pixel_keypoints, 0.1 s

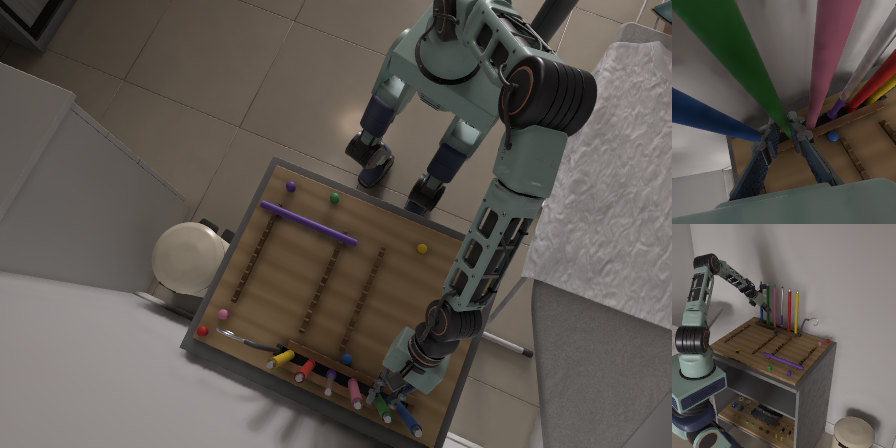R 89 346 901, -35 70 63, -83 -54 13, 18. Base. Camera 1100, -1 -22 -97

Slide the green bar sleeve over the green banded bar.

R571714504550765504536751504 B500500500
